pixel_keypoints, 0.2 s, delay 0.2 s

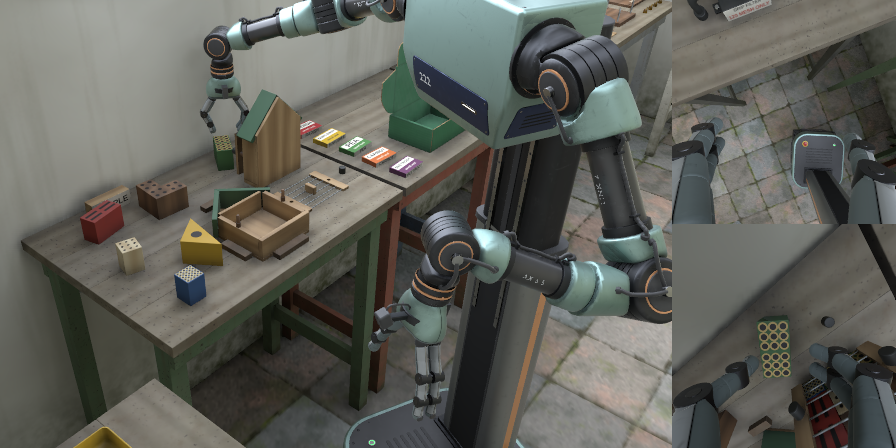R -299 -265 1879, -2 83 56, 97 -12 22, 55, tips 0 -36 145, 12 35 146, -12 35 146. L 95 227 1043, -25 86 45, -44 -51 74, 126, tips 0 75 145, 12 -74 147, -12 -74 147. Base. Camera 1801, 3 -83 -56

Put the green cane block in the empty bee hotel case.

R385294500373357499404353500t500500500i500500500m500500500 L586627500538676500588774500 B500500500
